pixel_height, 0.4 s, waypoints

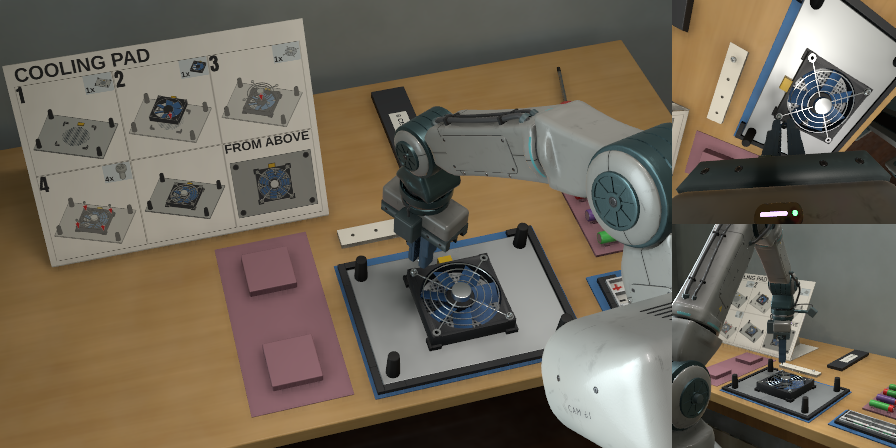R 108 1101 858, 0 100 0, 73 0 -68, 8. Base. Camera 1181, -1 77 64, 100 1 0

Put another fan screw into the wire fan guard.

R429284080499404500493 B500500500
